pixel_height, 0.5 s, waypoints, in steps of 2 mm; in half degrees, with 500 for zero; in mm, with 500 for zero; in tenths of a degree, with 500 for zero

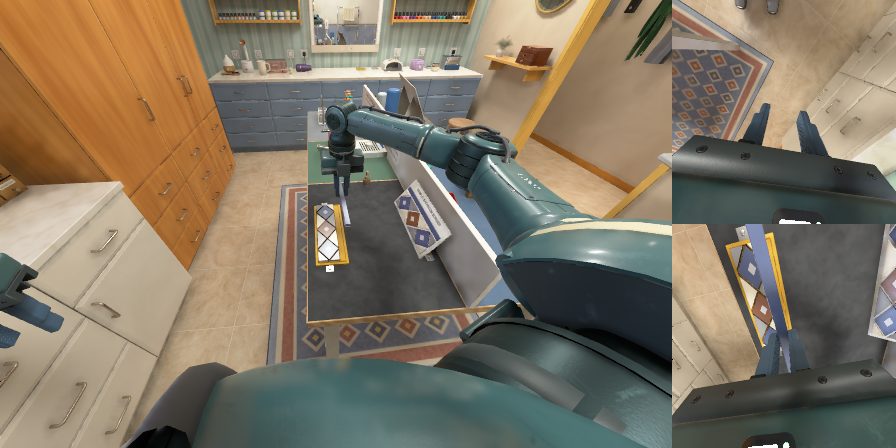R 16 387 543, 1 100 0, 99 -1 11, 14. L -431 324 124, 0 100 0, -91 0 -42, 39. Base. Camera 1406, 0 69 72, 100 0 0

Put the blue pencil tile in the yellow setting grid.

R339216458500501500486 L027329541 B500500500
